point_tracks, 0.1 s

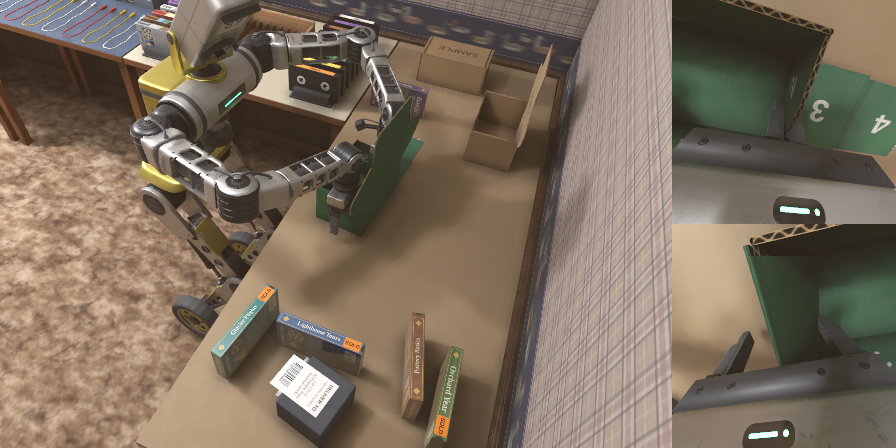R 18 -18 1298, -4 66 75, 45 -66 60, 90. L 119 -167 1443, -20 58 79, 48 -65 60, 3. Base. Camera 1009, 4 -66 -75
0: (344.4, 184.0, 1.208)
1: (332.5, 230.3, 1.265)
2: (350.7, 203.2, 1.331)
10: (386.6, 137.0, 1.349)
11: (376.8, 164.1, 1.450)
12: (373.5, 168.5, 1.436)
base: (0.000, 0.000, 0.000)

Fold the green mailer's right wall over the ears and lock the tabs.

0: (340.9, 183.4, 1.212)
1: (332.2, 224.3, 1.282)
2: (344.8, 207.5, 1.323)
10: (386.3, 140.8, 1.360)
11: (375.0, 167.2, 1.461)
12: (372.2, 171.1, 1.449)
